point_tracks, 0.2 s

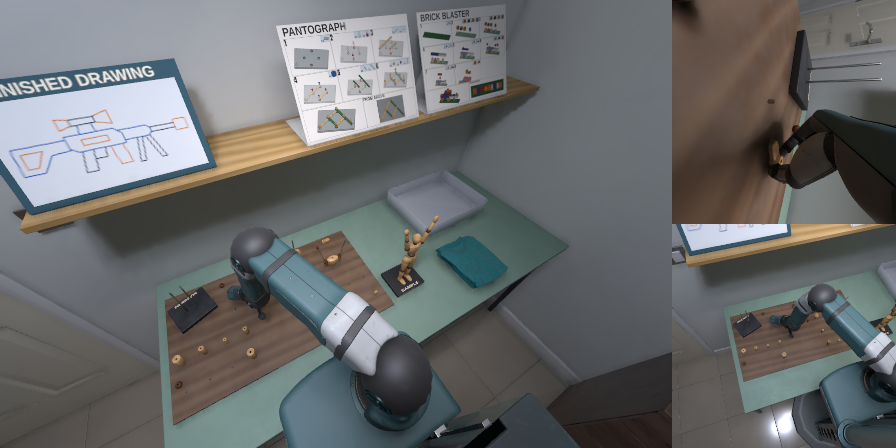R -369 263 1020, -2 3 100, -100 5 -2, 4, tips 15 34 124, 15 62 126, 6 44 71. Base. Head -28 47. Camera 947, 0 -68 -73
0: (232.6, 295.4, 0.900)
1: (247.0, 287.8, 1.020)
2: (241.0, 288.1, 1.020)
3: (0.015, 0.034, 0.124)
4: (0.015, 0.062, 0.126)
5: (0.006, 0.044, 0.071)
base: (0.000, 0.000, 0.000)
head: (-0.481, 0.818)

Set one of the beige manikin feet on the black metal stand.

0: (233.2, 295.5, 0.902)
1: (247.2, 288.0, 1.022)
2: (242.3, 288.3, 1.022)
3: (0.016, 0.044, 0.121)
4: (0.017, 0.048, 0.122)
5: (0.006, 0.044, 0.068)
